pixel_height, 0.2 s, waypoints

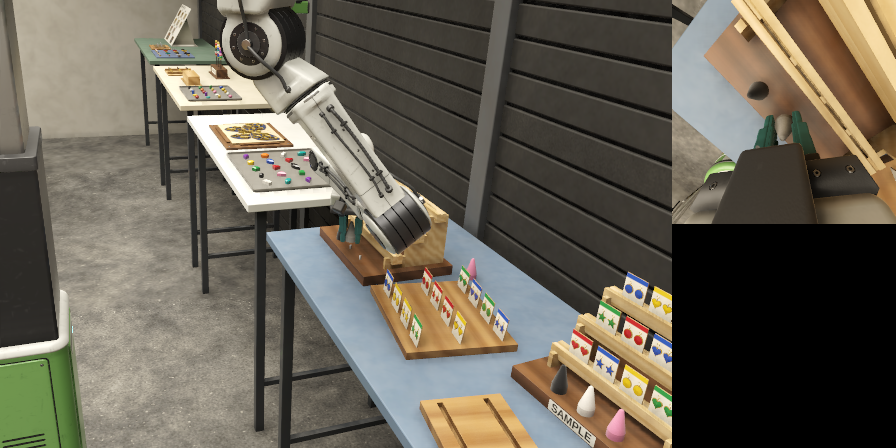R 68 614 1413, 3 98 19, 99 0 -17, 24. Base. Camera 671, 2 38 92, 100 -5 0

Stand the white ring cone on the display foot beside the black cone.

R350235057507499499477 B500500500
